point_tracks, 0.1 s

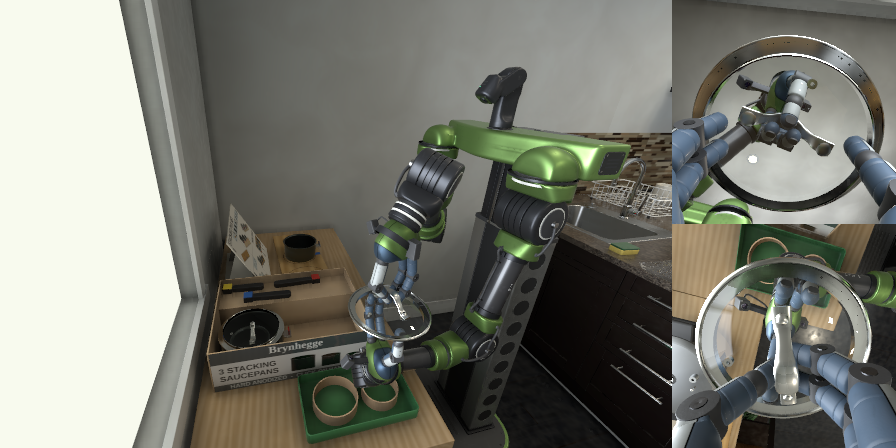R 103 135 578, -3 91 41, 83 -20 52, 0, tips 0 -6 143, 12 10 146, -12 8 146. L 99 179 600, 4 -91 -41, 25 40 -88, 92, tips 0 57 148, 12 -52 147, -12 -52 147. Base. Camera 768, 3 -92 -40
0: (397.0, 238.0, 0.529)
1: (385.7, 296.7, 0.573)
2: (393.5, 293.3, 0.583)
3: (0.000, -0.006, 0.143)
4: (0.012, 0.010, 0.146)
5: (-0.012, 0.008, 0.146)
10: (379.8, 359.8, 0.648)
11: (398.0, 335.7, 0.550)
12: (375.1, 297.2, 0.649)
13: (0.000, 0.057, 0.148)
14: (0.012, -0.052, 0.147)
15: (-0.012, -0.052, 0.147)
base: (0.000, 0.000, 0.000)

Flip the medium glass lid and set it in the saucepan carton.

0: (397.4, 236.9, 0.528)
1: (386.0, 295.8, 0.571)
2: (393.8, 292.4, 0.582)
3: (0.000, -0.009, 0.145)
4: (0.012, 0.009, 0.146)
5: (-0.012, 0.009, 0.146)
10: (379.9, 359.9, 0.649)
11: (402.4, 342.8, 0.536)
12: (372.4, 292.5, 0.664)
13: (0.000, 0.085, 0.139)
14: (0.012, -0.075, 0.142)
15: (-0.012, -0.075, 0.142)
